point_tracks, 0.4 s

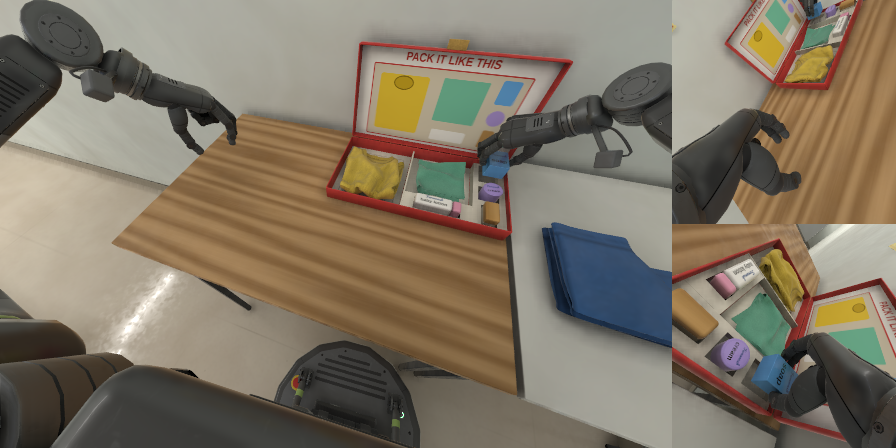R 397 -156 551, 14 28 95, -94 -25 21, 40, tips 15 20 124, 24 74 125, 7 75 125, -10 43 56, -22 41 51. L -262 -175 483, 3 56 83, -85 45 -26, 53, tips 15 -13 125, 23 -81 126, 6 -81 125, -10 -40 66, -21 -39 60. Base. Camera 458, -4 -56 -83
0: (530.2, 126.2, 0.437)
1: (510.0, 162.0, 0.544)
2: (483.3, 157.4, 0.557)
3: (0.015, 0.020, 0.124)
4: (0.024, 0.074, 0.125)
5: (0.007, 0.075, 0.125)
6: (-0.010, 0.043, 0.056)
7: (-0.022, 0.041, 0.051)
10: (179.4, 81.7, 0.383)
11: (196.3, 147.9, 0.473)
12: (229.9, 136.0, 0.493)
13: (0.015, -0.013, 0.125)
14: (0.023, -0.081, 0.126)
15: (0.006, -0.081, 0.125)
16: (-0.010, -0.040, 0.066)
17: (-0.021, -0.039, 0.060)
base: (0.000, 0.000, 0.000)

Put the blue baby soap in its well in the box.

0: (526.6, 130.2, 0.446)
1: (504.6, 164.1, 0.556)
2: (484.8, 160.6, 0.565)
3: (0.016, 0.029, 0.123)
4: (0.023, 0.068, 0.124)
5: (0.006, 0.070, 0.124)
7: (-0.021, 0.041, 0.051)
10: (179.3, 81.8, 0.384)
11: (196.1, 147.9, 0.473)
12: (229.8, 136.0, 0.493)
13: (0.015, -0.014, 0.124)
14: (0.023, -0.080, 0.126)
17: (-0.021, -0.038, 0.060)
